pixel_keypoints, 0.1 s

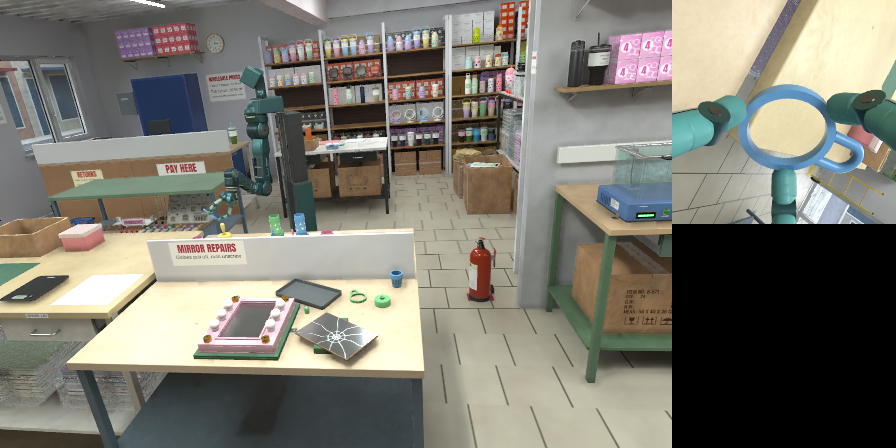R -667 -50 2306, -63 77 -9, -75 -64 -16, 59, tips 0 -36 152, 34 20 152, -33 19 152. Base. Camera 827, -9 -93 -35

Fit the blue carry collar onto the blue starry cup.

R397458481388489477378479481t500511497i487491496m512490496 B500500500
